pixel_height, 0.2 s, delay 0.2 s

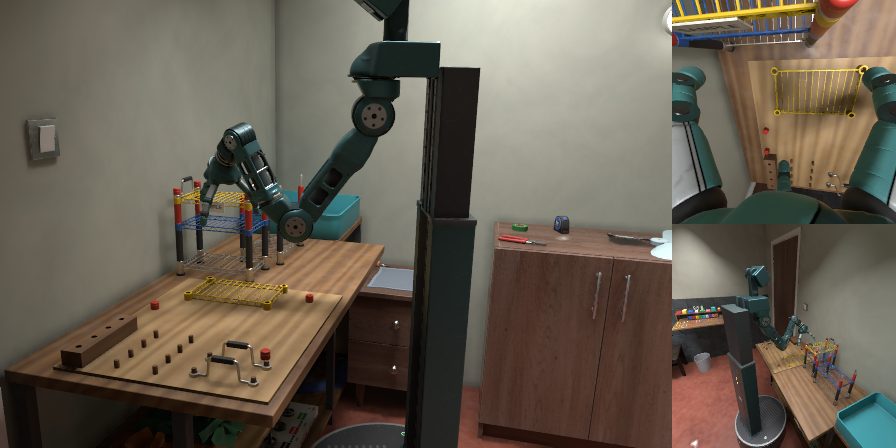R -312 365 1567, -10 98 16, 67 18 -72, 148, tips 0 -97 145, 83 48 145, -84 48 145. Base. Camera 603, 0 24 97, 100 -2 0

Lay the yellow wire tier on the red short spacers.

R220247142491470489500t500500500i500500500m500500500
